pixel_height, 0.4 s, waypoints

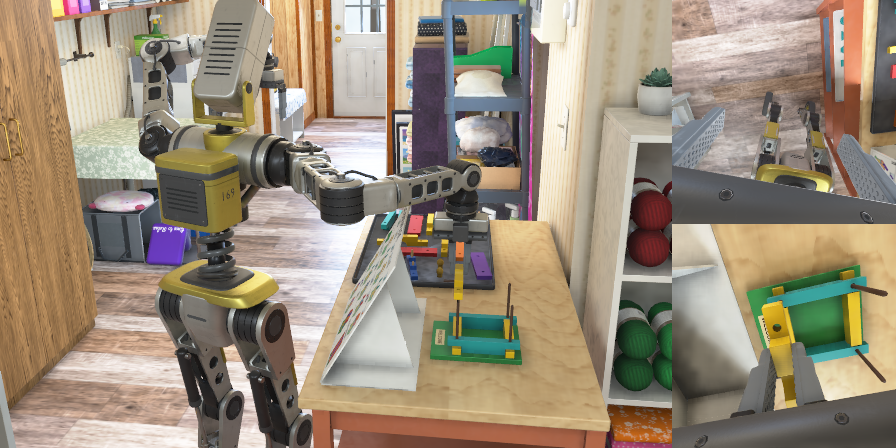R 252 628 1459, 0 100 0, 99 0 -17, 17. L -212 394 2070, 0 100 0, 86 0 -52, 110. Base. Camera 797, -1 34 94, 100 3 0

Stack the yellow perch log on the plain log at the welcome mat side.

R458282133500500500483 L264111403 B500500500
